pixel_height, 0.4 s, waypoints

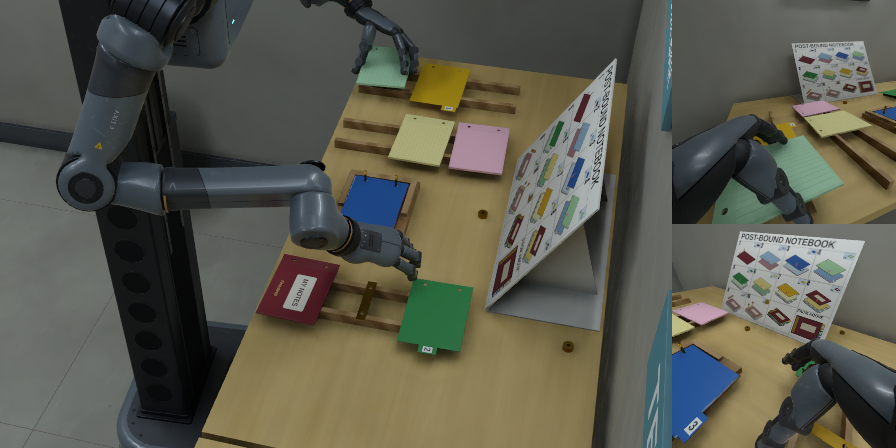R 50 1223 1269, 0 88 48, 100 5 -8, 96, tips 17 -12 122, 29 104 124, 6 106 125, -18 106 121. L 79 1234 1857, -2 81 -58, -96 15 24, 96, tips 17 13 121, 28 -95 125, 6 -107 124, -18 -107 121. Base. Camera 1288, -1 67 74, 100 2 0

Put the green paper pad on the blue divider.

R378254064t500500500i500502500m500500500r500500500 L379099081501502500487t499493502i500500500m500506501r501502500 B500500500
